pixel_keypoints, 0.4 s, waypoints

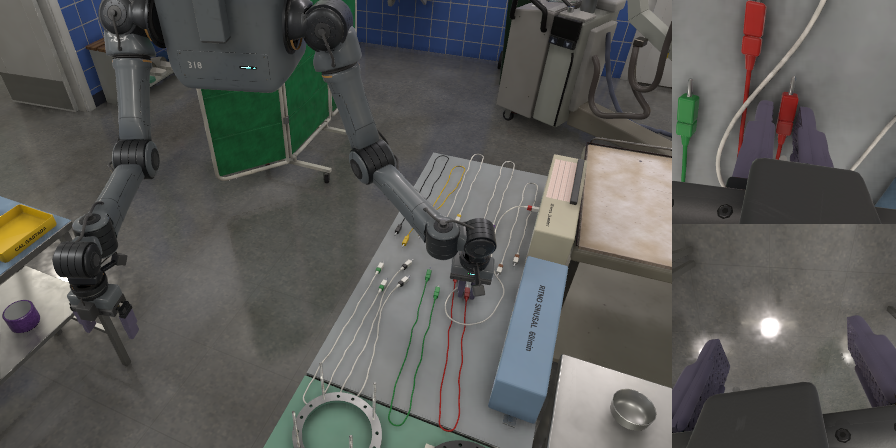R -495 228 1142, 3 76 64, -98 -10 17, 94. L 328 169 1299, 6 67 74, 97 15 -21, 18. Base. Camera 996, -3 -76 -65

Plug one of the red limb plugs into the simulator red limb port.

R258598500 L635555500632600501625598498 B500500500
